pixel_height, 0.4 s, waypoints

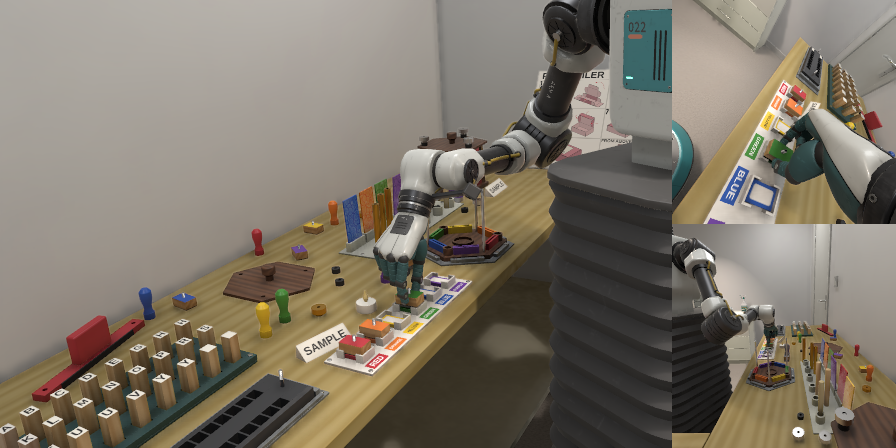R 79 508 1103, 0 100 0, -58 0 -81, 11, tips 15 28 124, 16 65 126, 7 45 63, -10 43 56, -22 42 51. Base. Camera 546, -3 32 95, 99 10 0

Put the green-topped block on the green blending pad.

R408294034500500500489t502520494i502480494m500500500r500499500l500500500 B500500500
